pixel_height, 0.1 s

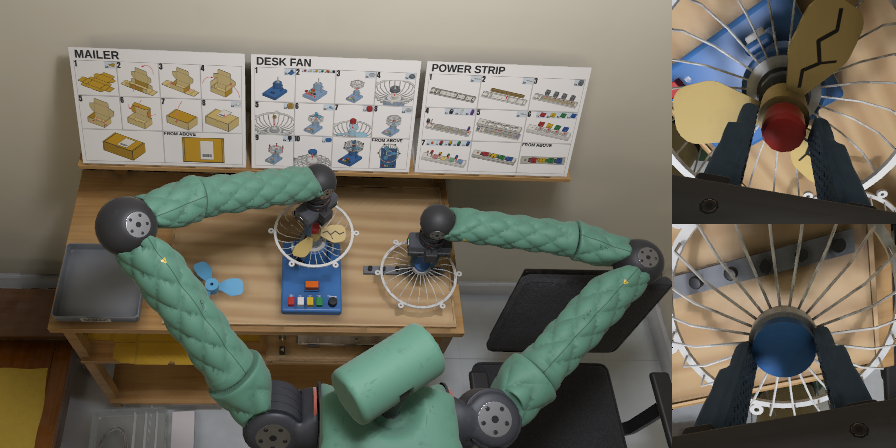R 354 1615 899, 0 100 0, 100 0 0, 43. L 53 1553 963, -1 100 0, 69 0 72, 38. Camera 1762, 6 85 53, 100 -7 0

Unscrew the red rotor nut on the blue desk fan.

R422261148500500500490 L314226208500555500500
